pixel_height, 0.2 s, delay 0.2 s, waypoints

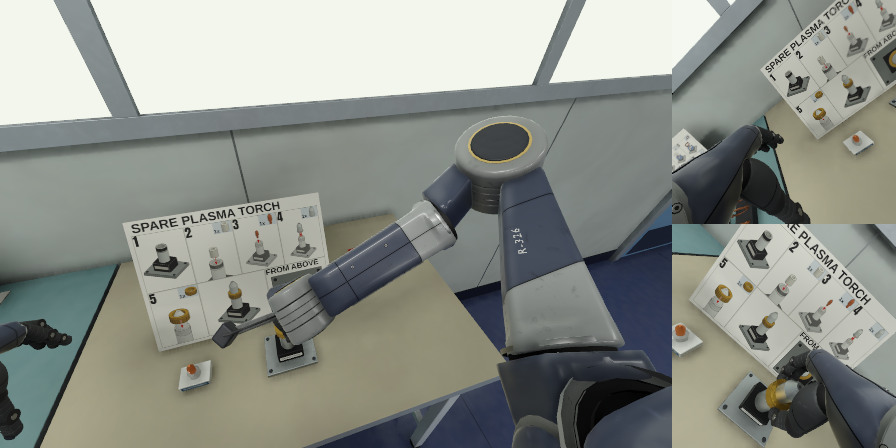R -103 508 298, 0 100 0, -41 0 91, 35, tips 15 22 124, 24 73 125, 6 72 125, -9 41 58, -21 40 53. L -414 403 156, 0 100 0, 27 0 -96, 96, tips 15 12 123, 21 -106 124, 4 -106 125, -13 -107 122, -28 -104 102. Base. Camera 615, 0 63 78, 100 0 0

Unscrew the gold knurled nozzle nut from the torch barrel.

R284325107500428501486t500516497i499491498m500493498r500500500l500500500 L037378212500500500500 B500500500
